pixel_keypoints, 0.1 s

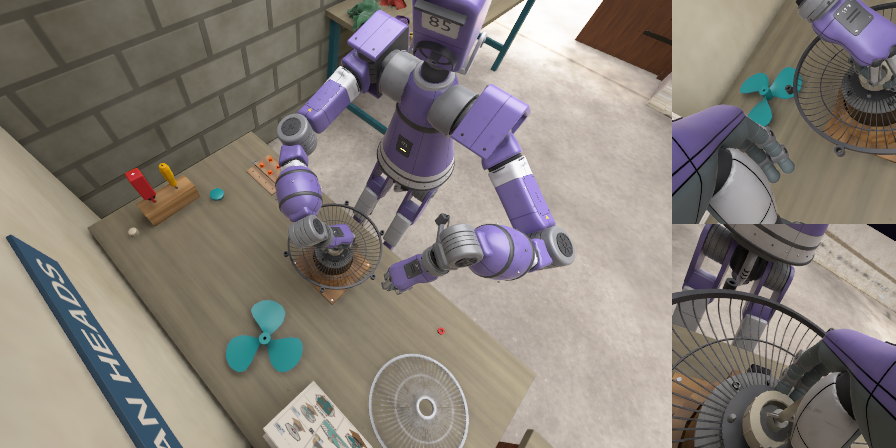R -1 67 983, -8 50 86, 89 -36 29, 47, tips 15 15 124, 23 78 125, 6 76 125, -10 40 64. L 174 144 809, 17 44 88, 96 -26 -6, 46, tips 15 -16 124, 24 -77 126, 6 -77 126, -10 -40 66. Base. Camera 1040, 8 -50 -86

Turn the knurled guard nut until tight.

R502502501490531508506531494t502525495i499488498m499489498r500500497 L568559500581577500552587500t500500500i500500500m500500500r500500499 B500500500
